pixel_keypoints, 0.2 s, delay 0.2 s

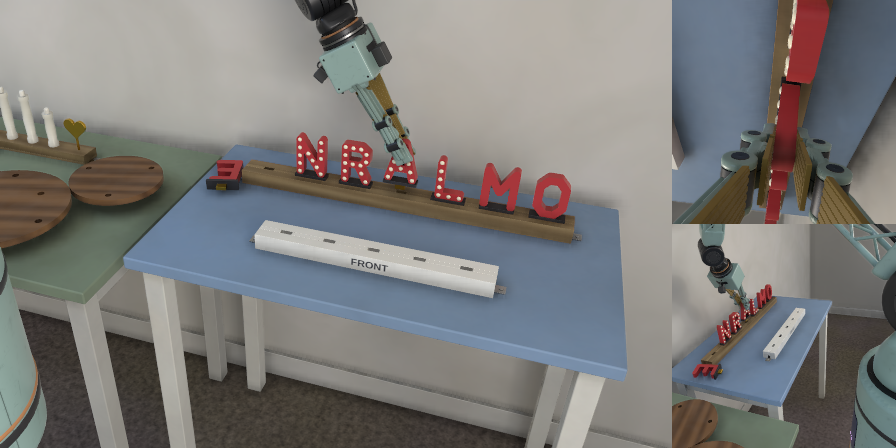R 130 -146 1352, 47 81 35, 30 -52 80, 17. Camera 1495, 3 -84 -54

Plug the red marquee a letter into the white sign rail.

R508306466535392471539385462
